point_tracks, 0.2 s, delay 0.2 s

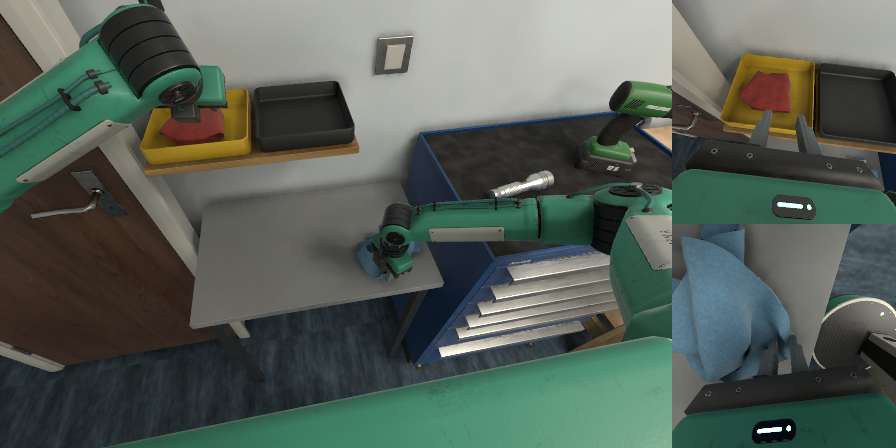R 136 131 822, 1 63 78, 47 68 -55, 16. L -235 -206 524, -21 -15 97, 98 -7 20, 36. Base. Camera 1519, 0 -62 -78
0: (391.9, 246.4, 0.728)
1: (382.0, 266.6, 0.832)
2: (389.6, 277.0, 0.812)
10: (177.1, 81.7, 0.408)
11: (214.9, 102.9, 0.529)
12: (180.2, 102.8, 0.519)
base: (0.000, 0.000, 0.000)

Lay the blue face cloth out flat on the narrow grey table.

0: (389.8, 244.4, 0.735)
1: (381.5, 266.3, 0.835)
2: (386.5, 273.3, 0.822)
10: (177.3, 81.6, 0.408)
11: (215.0, 102.8, 0.530)
12: (180.4, 102.7, 0.519)
